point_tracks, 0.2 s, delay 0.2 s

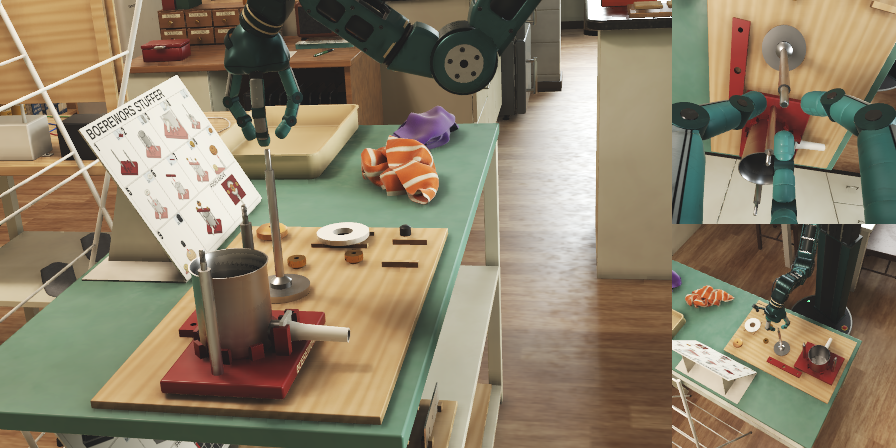R -105 -136 1457, 8 94 34, 86 11 -50, 33, tips 0 -25 153, 21 12 153, -22 12 153. Base. Camera 629, -8 -94 -34
0: (255.5, 49.6, 1.416)
1: (249.3, 129.5, 1.471)
2: (279.0, 131.9, 1.444)
3: (0.000, -0.025, 0.153)
4: (0.021, 0.012, 0.153)
5: (-0.022, 0.012, 0.153)
base: (0.000, 0.000, 0.000)

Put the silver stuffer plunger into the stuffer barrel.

0: (258.8, 80.5, 1.431)
1: (252.6, 158.4, 1.486)
2: (282.2, 161.3, 1.459)
5: (-0.022, 0.013, 0.153)
